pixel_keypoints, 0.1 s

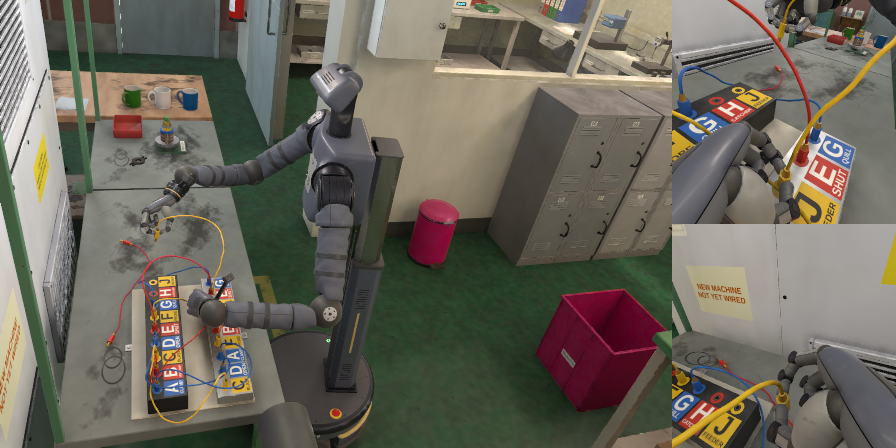R -565 37 1757, 7 99 -9, -88 2 -48, 2, tips 20 34 106, 24 56 108, 7 45 63, -10 43 56, -22 41 51. L -376 238 1706, 19 25 95, 89 36 -27, 2, tips 18 -34 107, 18 -57 109, 6 -46 62, -10 -43 56, -22 -42 50. Base. Camera 1237, 14 -82 -55

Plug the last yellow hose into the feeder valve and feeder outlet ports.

R319460500323516499319516501t503512494i497489493m500500500r500499500l501500500 L360607501379615501376613500t502476483i505523482m500501501r500500500l500500500 B500500500
